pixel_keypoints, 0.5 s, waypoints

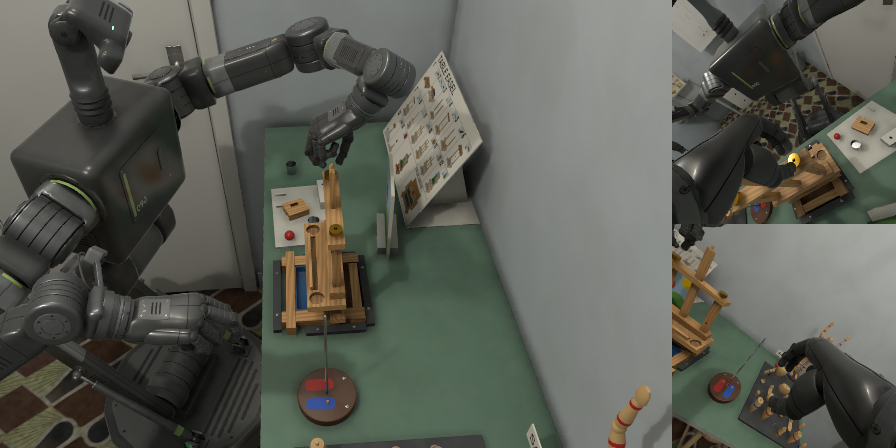R -181 171 837, 42 60 68, 89 -40 -20, 46, tips 15 16 124, 24 77 125, 6 77 125, -10 40 66, -21 39 59. L -10 -130 1121, 1 71 71, 100 -4 2, 17, tips 15 -31 125, 24 -63 125, 7 -63 126, -10 -40 66, -22 -39 59. Base. Camera 1021, 0 -71 -71

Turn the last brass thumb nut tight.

R328608501362680500396658501i500500500m500500500r500500500l500500500 L494333506509407506481408506t500510500i500490500m500489500r500500500l500500500 B500500500
